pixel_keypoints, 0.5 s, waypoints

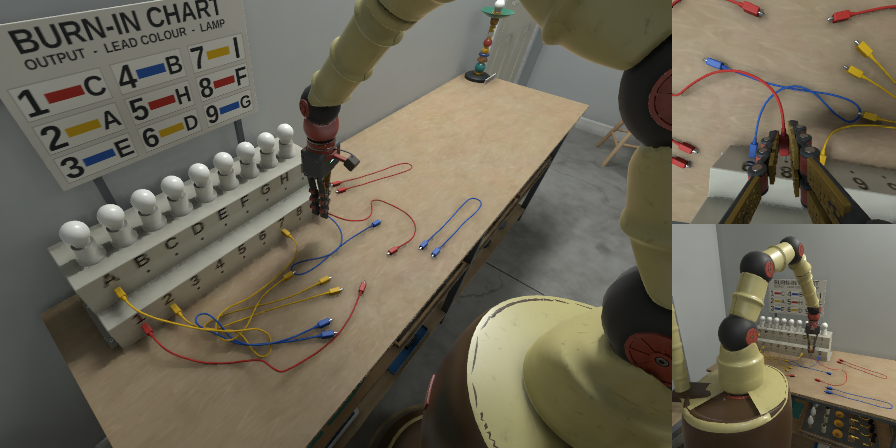R -35 -43 873, -1 72 69, -49 60 -63, 12. Base. Camera 688, 2 -71 -70

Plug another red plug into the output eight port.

R471443565475492554469498565 B500500500
